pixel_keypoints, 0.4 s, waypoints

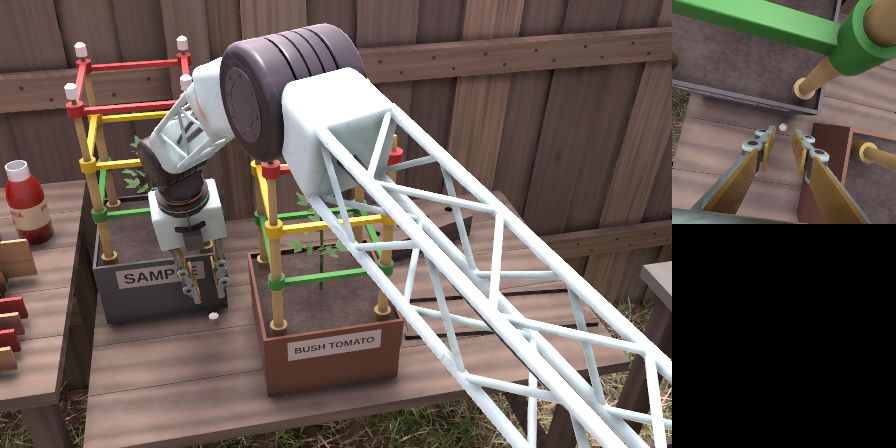R -255 125 1349, 3 70 71, 96 -22 18, 34. Base. Camera 1000, 1 -81 -58

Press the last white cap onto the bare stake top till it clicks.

R363554522361617523387608521 B500500500
